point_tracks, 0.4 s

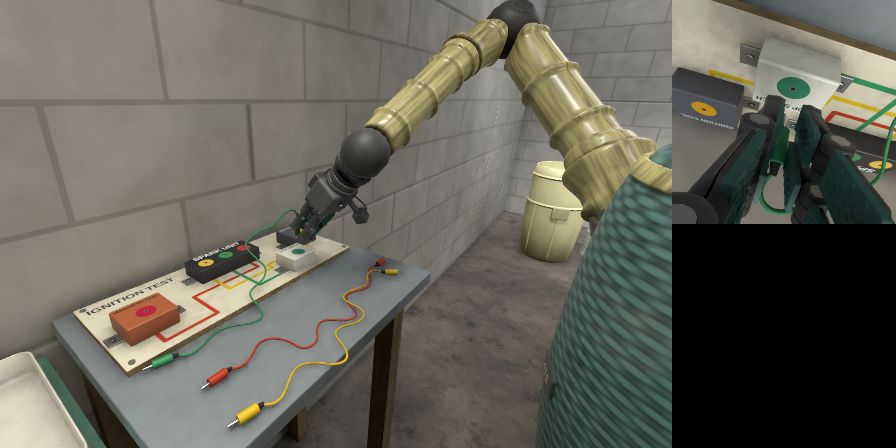R -68 9 733, -52 57 64, -61 27 -74, 12. Camera 1221, 2 -93 -36
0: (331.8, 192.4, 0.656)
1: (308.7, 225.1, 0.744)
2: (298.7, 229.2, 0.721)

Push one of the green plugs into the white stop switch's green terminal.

0: (330.4, 203.1, 0.665)
1: (305.8, 235.4, 0.748)
2: (299.6, 238.1, 0.733)
